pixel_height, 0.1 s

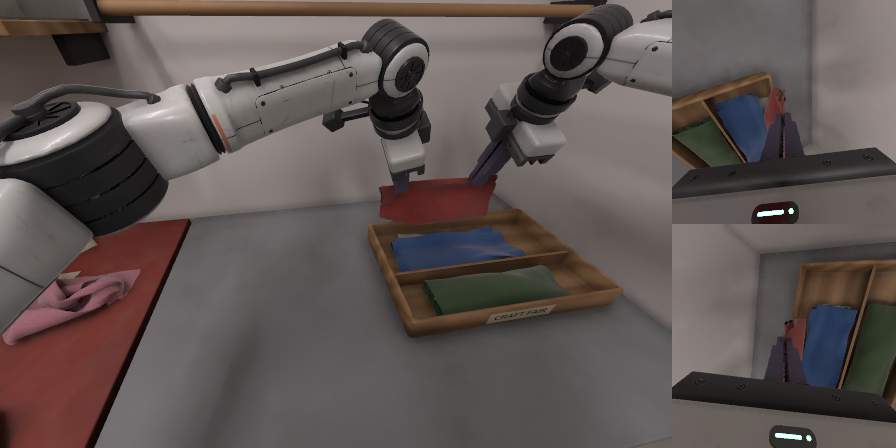R 289 248 487, 0 89 45, 14 45 -88, 4. L 126 250 461, 25 85 47, -14 -45 88, 4. Base. Camera 411, 0 60 80, 100 0 0

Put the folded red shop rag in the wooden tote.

R485177158502500499501 L408184156502501499501 B500500500
